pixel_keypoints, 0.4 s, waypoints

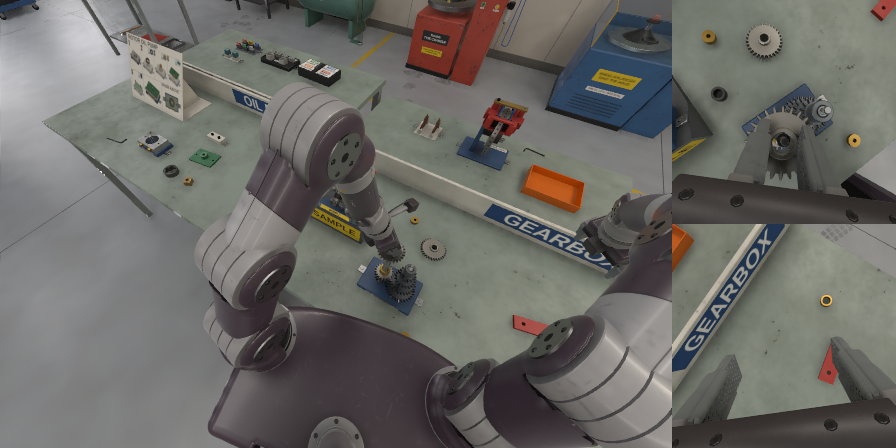R 632 73 636, 44 41 80, 20 82 -54, 94. L 158 59 712, 45 41 79, 21 81 -54, 29. Base. Camera 1683, 0 -55 -84

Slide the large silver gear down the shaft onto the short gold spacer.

R779515499742514499776576500 L543512503559545510554526502 B500500500
